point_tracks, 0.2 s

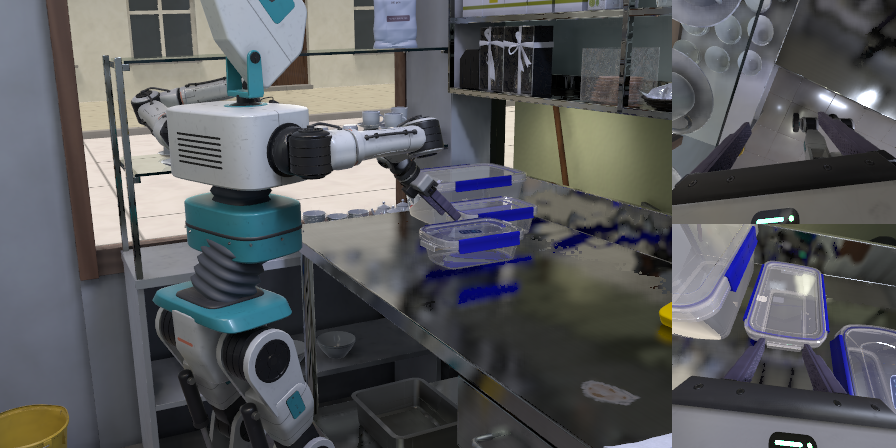R 321 -32 2138, 68 60 42, 36 22 -91, 70. L -238 -147 2191, 2 97 25, 81 13 -57, 125. Camera 592, -3 -97 -25
0: (421.0, 185.5, 2.088)
1: (439.8, 208.5, 2.178)
2: (455.5, 215.0, 2.097)
10: (251.8, 131.8, 2.161)
11: (272.8, 175.0, 2.150)
12: (235.6, 170.6, 2.232)

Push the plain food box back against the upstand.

0: (430.2, 184.4, 2.097)
1: (448.2, 207.1, 2.189)
2: (464.7, 213.4, 2.108)
10: (251.9, 131.7, 2.161)
11: (272.8, 174.9, 2.150)
12: (235.6, 170.4, 2.232)
